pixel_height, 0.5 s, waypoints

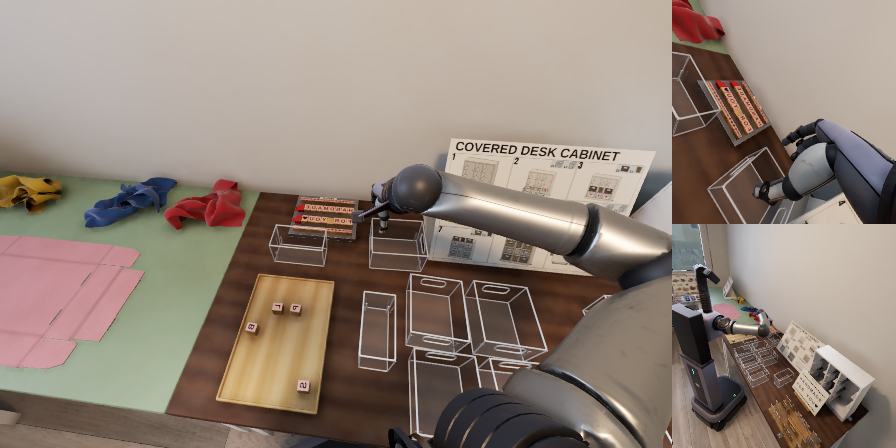R 90 444 408, 0 100 5, -13 -5 99, 41, tips 13 3 105, 13 75 105, 5 37 63, -8 34 55. Base. Head -20 49. Camera 611, 0 76 66, 100 0 0

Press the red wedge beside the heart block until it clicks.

R384219165499498500501t500500500i500500500m500500500r500500500 B500500500 E501500
